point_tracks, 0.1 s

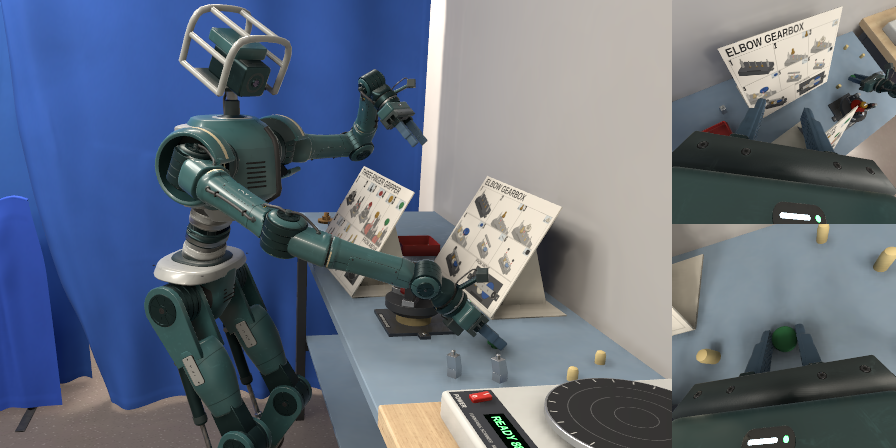R 333 240 1448, 73 62 28, 17 23 -96, 32. L 222 -226 1883, 59 79 -19, -51 18 -84, 50. Base. Camera 580, 3 -97 -23
0: (455.3, 304.6, 1.414)
1: (490.0, 333.5, 1.473)
2: (499.7, 343.4, 1.422)
10: (390.1, 106.3, 1.906)
11: (411.4, 140.7, 1.854)
12: (422.0, 138.7, 1.913)
base: (0.000, 0.000, 0.000)

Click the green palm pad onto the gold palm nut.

0: (455.8, 297.6, 1.411)
1: (493.5, 329.8, 1.454)
2: (497.2, 333.5, 1.434)
